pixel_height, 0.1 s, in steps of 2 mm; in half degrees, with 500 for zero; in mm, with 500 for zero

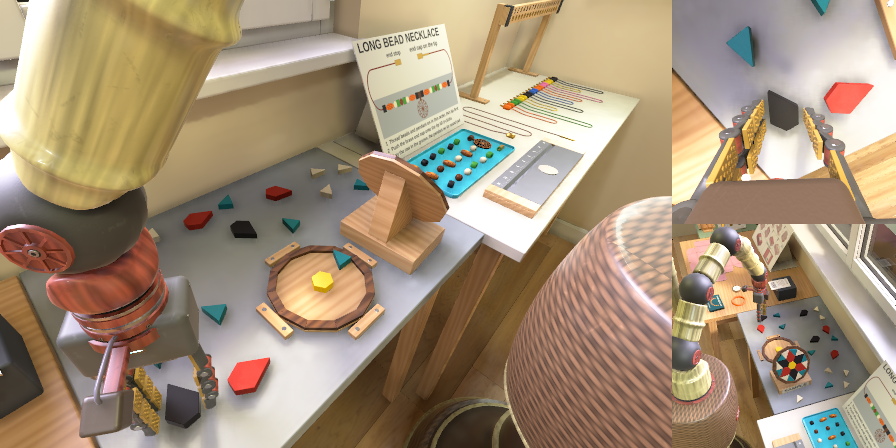R -158 414 169, 0 100 0, 96 0 28, 49. Camera 1202, 3 64 77, 100 -5 0

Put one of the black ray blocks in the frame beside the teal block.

R178399394500500501485
